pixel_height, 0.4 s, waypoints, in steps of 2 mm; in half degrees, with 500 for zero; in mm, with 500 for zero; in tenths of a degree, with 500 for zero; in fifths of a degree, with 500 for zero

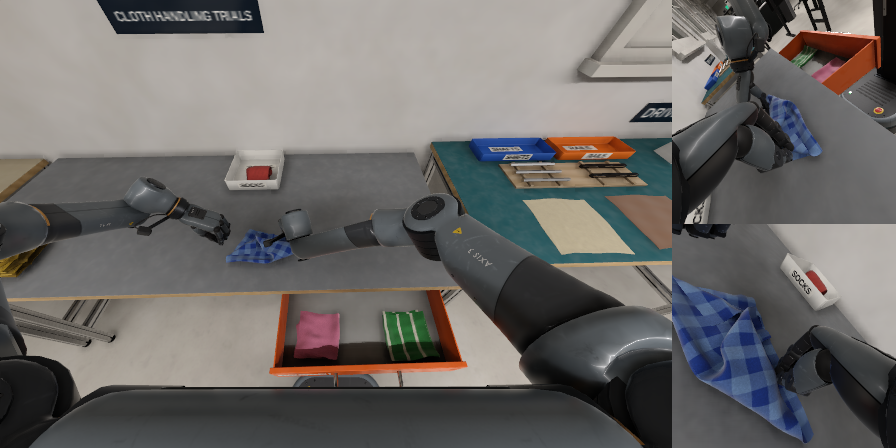R -163 666 450, 1 100 -3, -43 3 90, 0, tips 16 44 122, 24 53 125, 6 50 125, -13 48 121. L -377 601 403, 0 100 2, -100 0 0, 0, tips 16 -42 123, 24 -52 125, 6 -51 125, -13 -51 121. Base. Head 0 52. Camera 1484, 0 79 62, 100 0 0

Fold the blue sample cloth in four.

R290239407t502513495i499492497m500495498r500500500 L218239442t501497499i500502500m500502499r500500500 B500500500 E500500
